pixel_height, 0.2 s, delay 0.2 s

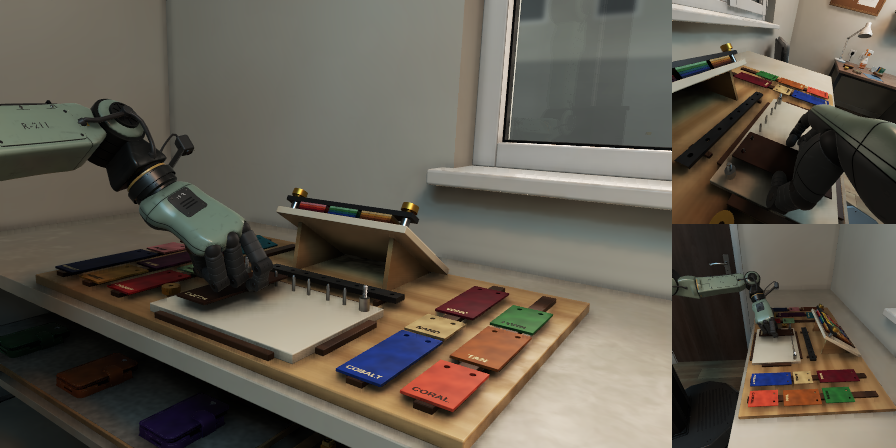R -133 238 734, 22 93 30, 81 0 -59, 29, tips 21 23 131, 22 89 131, 8 53 78, -14 50 69. Camera 277, 0 20 98, 100 -3 0

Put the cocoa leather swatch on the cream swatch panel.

R235292031500500500496t500503499i500498500m500499501r500500500
